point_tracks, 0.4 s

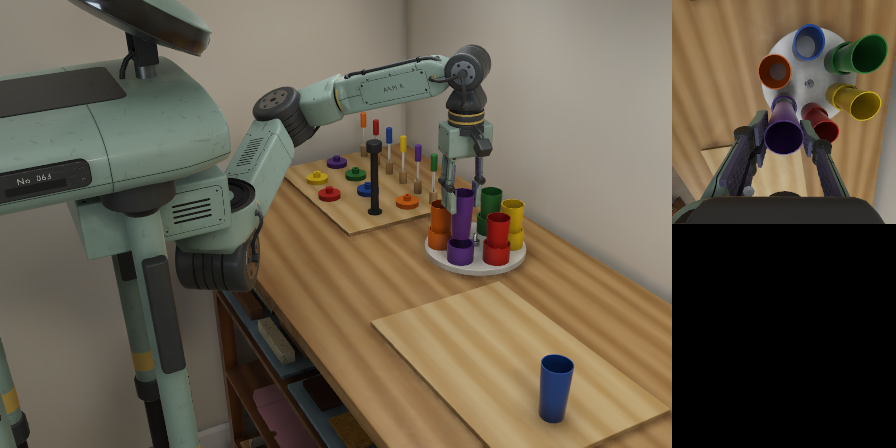R 235 -47 1404, 4 89 45, 96 -15 23, 40. Base. Camera 747, -3 -89 -45
0: (464.2, 136.4, 1.350)
1: (446.5, 199.9, 1.397)
2: (476.5, 195.1, 1.411)
base: (0.000, 0.000, 0.000)

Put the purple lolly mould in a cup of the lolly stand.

0: (464.2, 149.1, 1.360)
1: (447.4, 211.6, 1.408)
2: (475.7, 207.0, 1.421)
